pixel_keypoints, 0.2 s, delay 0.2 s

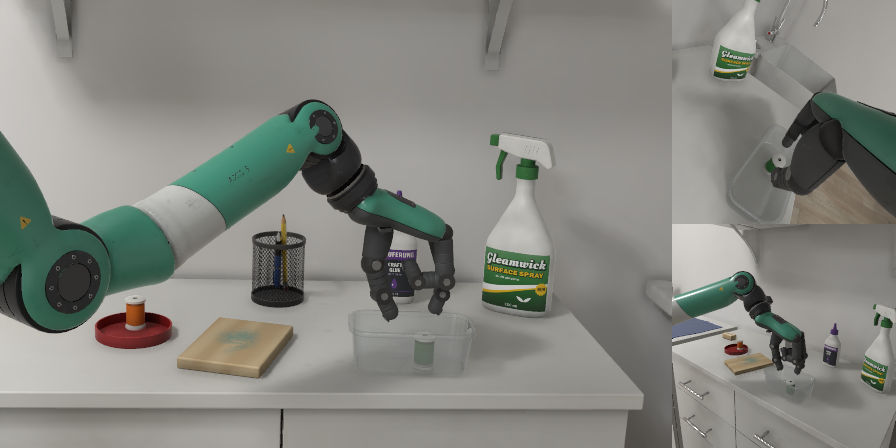R 98 101 1297, 7 96 28, 98 -11 14, 22, tips 21 28 153, 22 88 155, 9 55 92. Camera 1355, 4 -97 -25

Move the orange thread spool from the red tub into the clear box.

R514451509500587511535581512t500497500i499503500m500500501
